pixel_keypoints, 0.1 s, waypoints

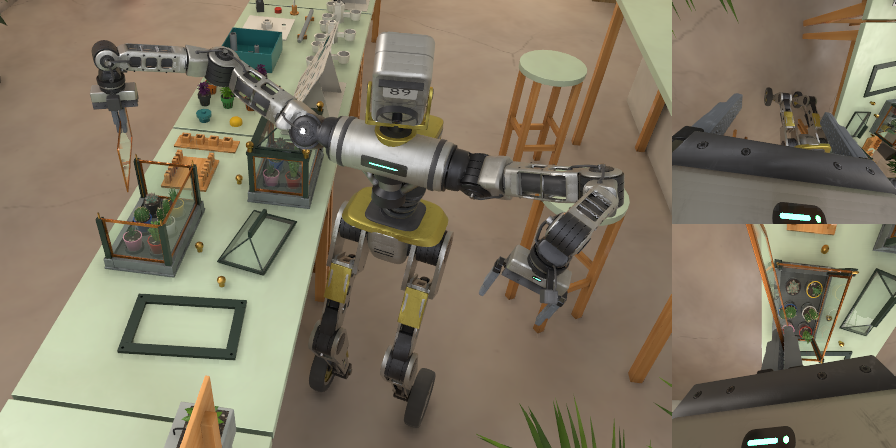R -574 -258 1742, -2 75 66, 98 -10 16, 4. L 342 154 1262, -27 66 70, -88 -46 9, 110. Base. Camera 1315, 4 -75 -66

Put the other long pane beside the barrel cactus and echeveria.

R269308488275367490281368488 L705559500645593500705639500 B500500500
